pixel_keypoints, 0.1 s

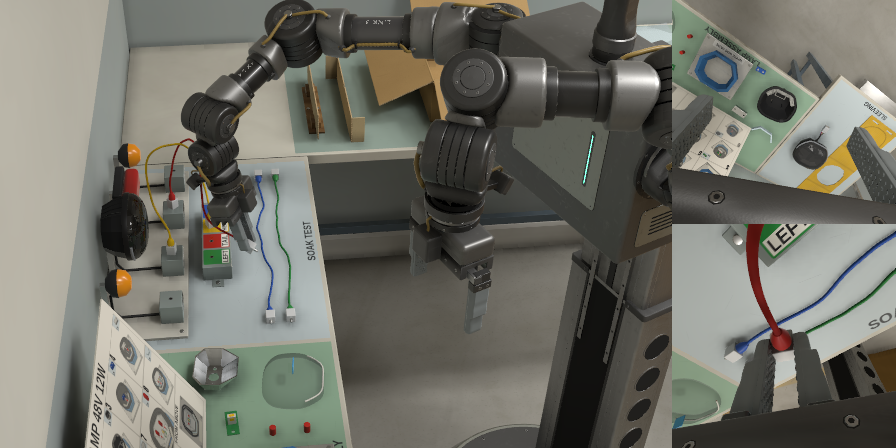R -177 33 2033, 25 82 52, 34 -58 74, 17. L 136 87 1279, -1 78 62, 48 55 -68, 110. Base. Camera 1397, 1 -79 -62

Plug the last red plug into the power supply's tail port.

R411438504412516513413507507 L614488501 B500500500
